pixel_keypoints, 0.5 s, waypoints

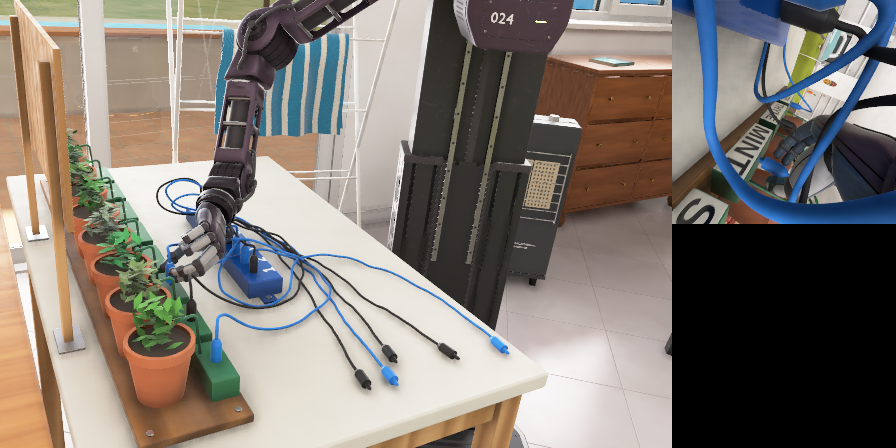R -242 66 960, -73 55 -41, 63 32 -70, 20, tips 13 23 104, 20 55 105, 5 55 105, -8 34 55, -18 33 48. Base. Camera 536, 9 -91 -40

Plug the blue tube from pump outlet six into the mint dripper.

R399478453335551497341567495t499501500i500501500m500500500r500500500l500500501 B500500500
